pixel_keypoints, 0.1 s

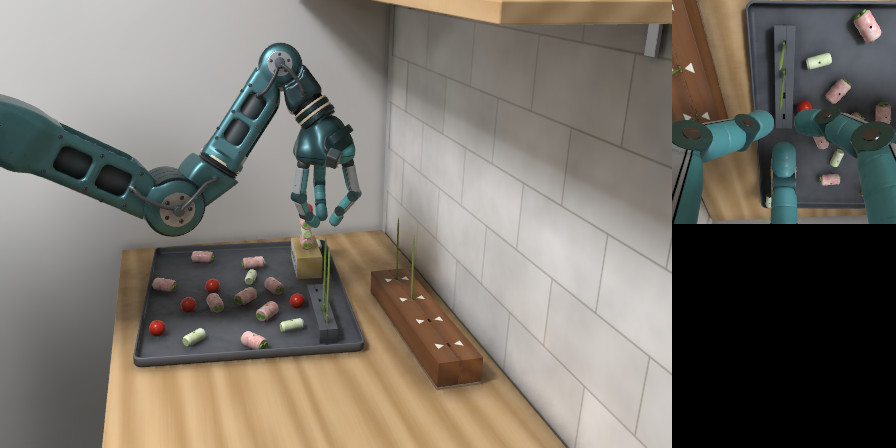R -20 -13 1146, -1 94 35, -94 -13 33, 19, tips 0 -18 152, 16 9 153, -15 9 152. Base. Camera 587, 1 -94 -35

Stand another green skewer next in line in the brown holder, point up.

R488384502499494502477489502t500500500i500500500m500500500 B500500500
